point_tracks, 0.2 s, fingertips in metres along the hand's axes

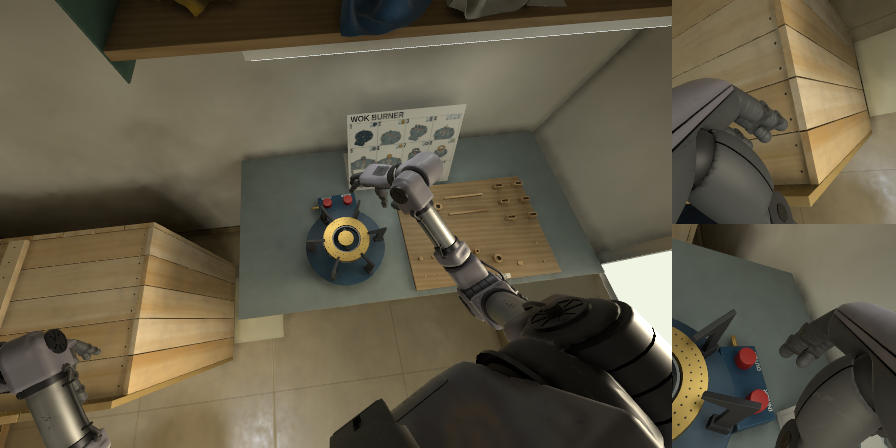R 101 -87 756, 0 37 93, -85 -49 20, 96, tips 15 -10 123, 26 102 125, 5 104 125, -11 40 66, -27 38 60. L -578 346 565, 10 83 55, 56 41 -72, 96, tips 15 12 123, 26 -105 124, 5 -106 125, -16 -106 122, -40 -102 103. Base. Camera 904, 0 -36 -93
0: (373.2, 173.0, 0.645)
1: (384.2, 203.7, 0.744)
2: (351.5, 186.1, 0.767)
3 thumb: (0.015, -0.010, 0.123)
4 index: (0.026, 0.102, 0.125)
5 middle: (0.005, 0.104, 0.125)
6 ring: (-0.011, 0.040, 0.066)
7 little: (-0.027, 0.038, 0.060)
10: (45.9, 344.1, 0.498)
11: (80.3, 395.9, 0.523)
12: (89.4, 352.8, 0.607)
13 thumb: (0.015, 0.012, 0.123)
14 index: (0.026, -0.105, 0.124)
15 middle: (0.005, -0.106, 0.125)
16 ring: (-0.016, -0.106, 0.122)
17 little: (-0.040, -0.102, 0.103)
base: (0.000, 0.000, 0.000)

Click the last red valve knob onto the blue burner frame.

0: (390.6, 178.3, 0.632)
1: (398.1, 210.5, 0.730)
2: (367.0, 188.6, 0.757)
3 thumb: (0.015, -0.012, 0.123)
4 index: (0.025, 0.106, 0.124)
5 middle: (0.005, 0.107, 0.125)
7 little: (-0.027, 0.038, 0.059)
10: (46.2, 344.0, 0.499)
11: (80.5, 395.8, 0.523)
12: (89.5, 352.7, 0.607)
